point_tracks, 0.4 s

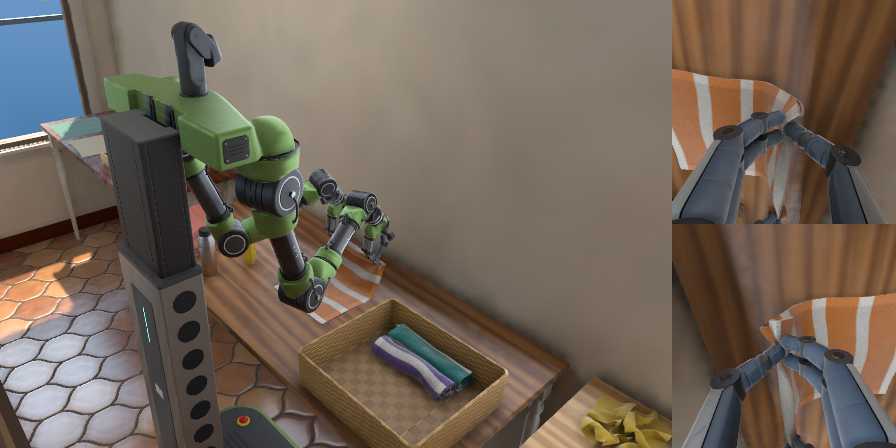R 130 110 1855, -1 88 48, -76 31 -57, 0, tips 0 -7 145, 12 6 146, -12 5 146. L 8 40 1979, -1 87 48, 75 -31 58, 0, tips 0 9 144, 12 -7 146, -12 -7 146. Base. Camera 1920, 1 -88 -48
0: (375.7, 224.4, 1.797)
1: (376.3, 255.1, 1.861)
2: (372.0, 257.2, 1.849)
3: (0.000, -0.007, 0.145)
4: (0.012, 0.006, 0.146)
5: (-0.012, 0.005, 0.146)
10: (337.7, 204.2, 1.921)
11: (339.3, 233.5, 1.985)
12: (335.0, 235.4, 1.974)
13: (0.000, 0.009, 0.144)
14: (0.012, -0.007, 0.146)
15: (-0.012, -0.007, 0.146)
base: (0.000, 0.000, 0.000)

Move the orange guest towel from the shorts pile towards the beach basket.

0: (379.3, 232.1, 1.825)
1: (382.5, 260.2, 1.895)
2: (378.3, 262.8, 1.885)
3: (0.000, 0.017, 0.131)
4: (0.012, -0.012, 0.137)
5: (-0.012, -0.013, 0.137)
10: (341.3, 211.5, 1.949)
11: (345.8, 238.5, 2.020)
12: (341.6, 240.9, 2.009)
13: (0.000, -0.013, 0.132)
14: (0.012, 0.011, 0.137)
15: (-0.012, 0.010, 0.138)
